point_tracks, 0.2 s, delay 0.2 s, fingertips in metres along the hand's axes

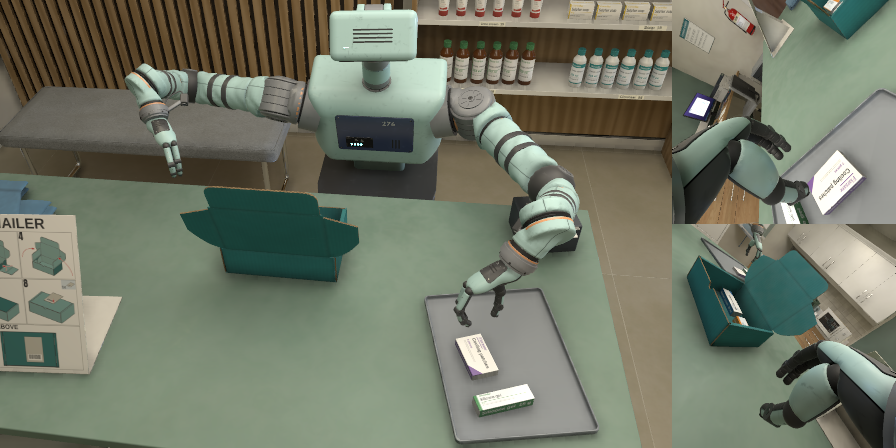R -364 -127 1419, 13 87 47, 34 40 -85, 35, tips 13 15 104, 18 63 105, 4 63 105. L 251 157 1086, 6 84 54, 97 -17 16, 40, tips 12 -13 104, 18 -66 105, 3 -66 105. Base. Camera 967, -4 -75 -67
0: (161.1, 116.8, 1.363)
1: (173.3, 163.3, 1.442)
2: (176.3, 171.2, 1.395)
3 thumb: (0.013, 0.015, 0.104)
4 index: (0.018, 0.063, 0.105)
5 middle: (0.004, 0.063, 0.105)
10: (483.6, 257.5, 1.021)
11: (495.3, 310.1, 1.090)
12: (463.0, 316.9, 1.081)
13 thumb: (0.012, -0.013, 0.104)
14 index: (0.018, -0.066, 0.105)
15 middle: (0.003, -0.066, 0.105)
base: (0.000, 0.000, 0.000)

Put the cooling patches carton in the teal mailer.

0: (161.2, 116.5, 1.363)
1: (173.5, 163.0, 1.442)
2: (176.4, 170.9, 1.395)
5 middle: (0.004, 0.064, 0.105)
10: (485.3, 267.7, 1.022)
11: (497.9, 320.1, 1.089)
12: (465.1, 326.9, 1.081)
13 thumb: (0.013, -0.013, 0.104)
14 index: (0.018, -0.065, 0.105)
